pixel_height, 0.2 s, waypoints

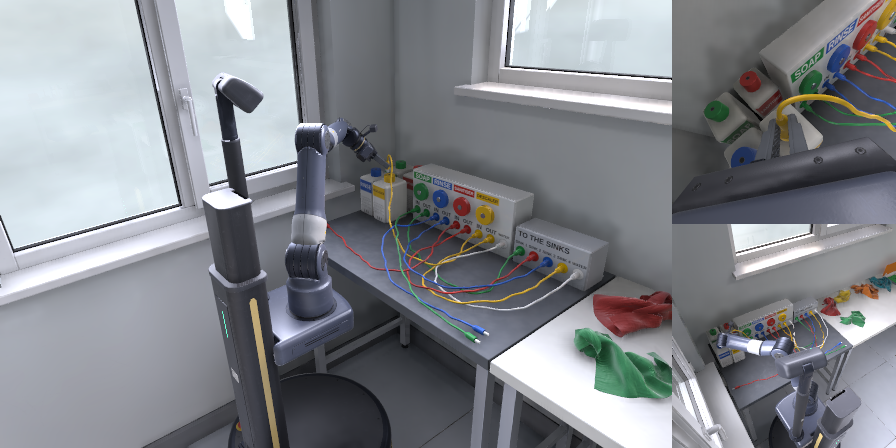R 155 580 1766, 73 67 8, 11 0 -99, 14. Base. Camera 812, -3 42 91, 100 6 0

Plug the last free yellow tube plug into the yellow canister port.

R387165223500500500486 B500500500
